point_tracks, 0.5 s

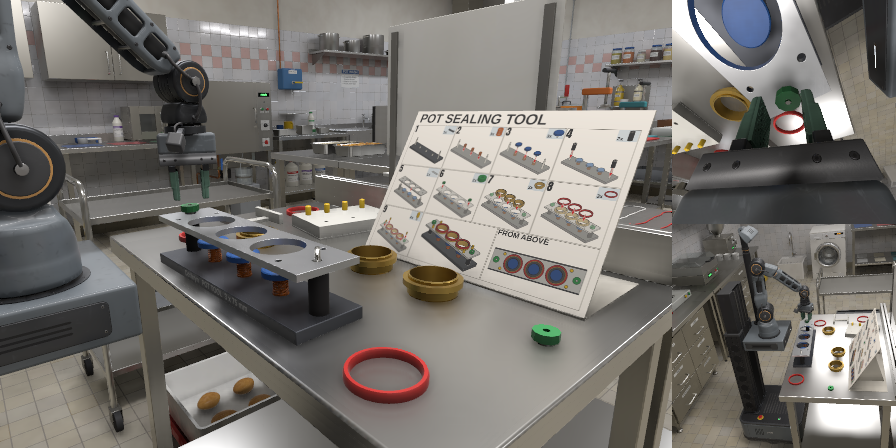R -262 -59 828, 1 97 24, -94 9 -32, 38. Base. Camera 273, -1 -97 -24
0: (183.8, 122.6, 0.800)
1: (206.5, 189.5, 0.837)
2: (173.0, 191.7, 0.819)
base: (0.000, 0.000, 0.000)

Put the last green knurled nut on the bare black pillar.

0: (221.1, 123.1, 0.756)
1: (246.9, 193.5, 0.793)
2: (206.7, 197.3, 0.761)
